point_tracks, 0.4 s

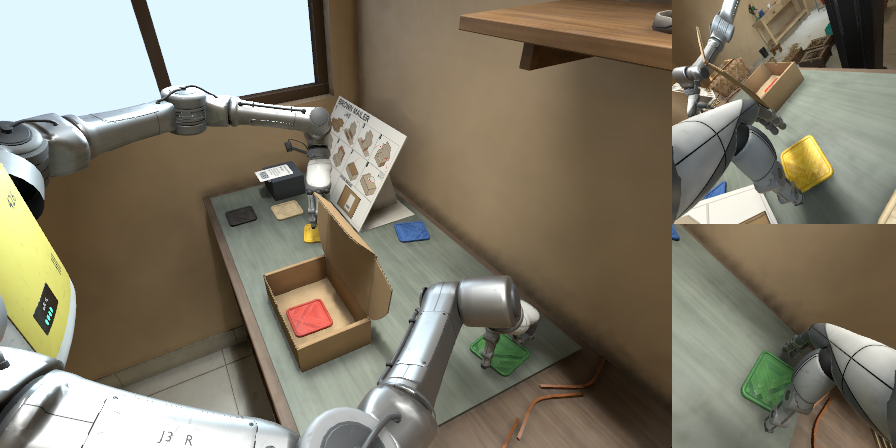R 326 234 768, 7 81 58, 81 -39 44, 102, tips 9 -8 134, 26 111 135, 7 111 135, -11 43 72. L -53 -33 1108, 6 83 56, -3 -56 83, 96, tips 9 5 134, 26 -107 135, 7 -107 136, -11 -44 71. Base. Camera 690, -6 -82 -58
0: (512.7, 299.4, 0.699)
1: (481.0, 359.0, 0.741)
2: (519.8, 326.4, 0.795)
3: (0.009, -0.008, 0.134)
4: (0.026, 0.111, 0.135)
5: (0.007, 0.111, 0.135)
6: (-0.011, 0.043, 0.072)
10: (312.3, 173.4, 1.041)
11: (316.5, 200.9, 1.156)
12: (315.9, 222.9, 1.060)
13: (0.009, 0.005, 0.134)
14: (0.026, -0.107, 0.135)
15: (0.007, -0.107, 0.136)
16: (-0.011, -0.044, 0.071)
base: (0.000, 0.000, 0.000)

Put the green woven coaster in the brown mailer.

0: (510.5, 305.9, 0.709)
1: (479.3, 364.3, 0.751)
2: (517.7, 331.8, 0.805)
3: (0.009, -0.009, 0.134)
4: (0.026, 0.111, 0.136)
10: (312.4, 173.4, 1.041)
11: (316.5, 200.9, 1.156)
12: (316.0, 222.9, 1.060)
13: (0.009, 0.005, 0.133)
14: (0.026, -0.107, 0.136)
16: (-0.011, -0.044, 0.072)
